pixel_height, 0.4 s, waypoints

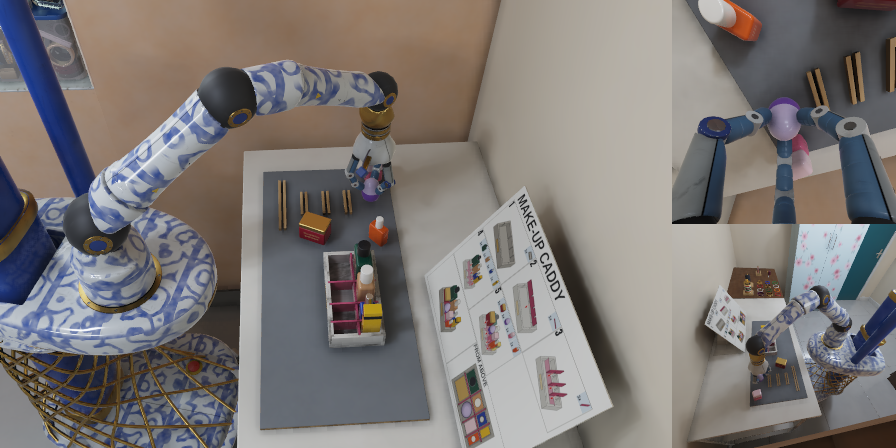R 98 971 963, 1 100 0, -66 0 75, 30, tips 0 -23 147, 20 12 146, -19 12 147. Base. Camera 1049, 1 76 65, 100 -2 0

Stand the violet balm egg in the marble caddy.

R366182144500500500486t500509496i491494496m510492495 B500500500
